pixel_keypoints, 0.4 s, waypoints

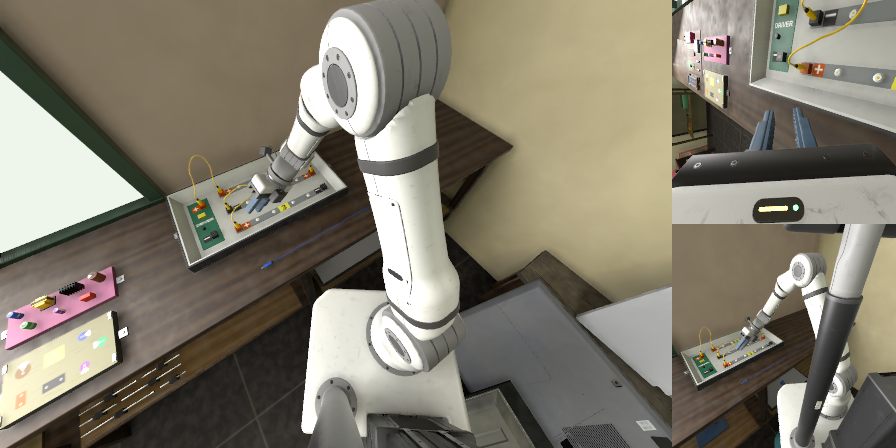R -241 -47 663, -66 59 47, 48 -16 86, 23. Camera 686, 0 -53 -85

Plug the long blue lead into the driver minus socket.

R448442455418482454432488447
